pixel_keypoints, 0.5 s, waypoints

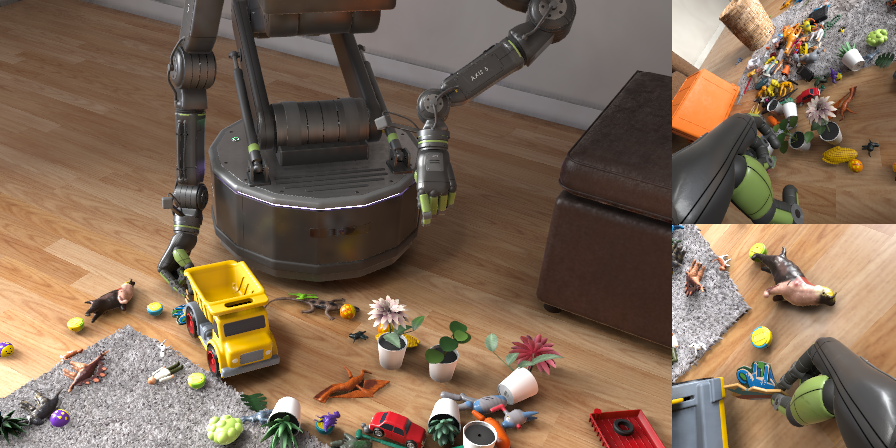R -332 153 1806, 47 83 -29, -82 53 19, 0, tips 15 38 124, 17 51 125, 6 45 63, -10 43 56, -22 42 51. L 175 -12 1627, -4 84 54, -3 -54 84, 31, tips 16 -15 107, 16 -78 107, 6 -44 74, -10 -40 66, -21 -39 60. Camera 1119, 3 -85 -53

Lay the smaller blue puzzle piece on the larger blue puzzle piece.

R330532500357594499346605500t500485500i498518500m500500503r500499503l500499503 L591411500584481498587498502t500501500i500500500m500500500r500500500l500500500
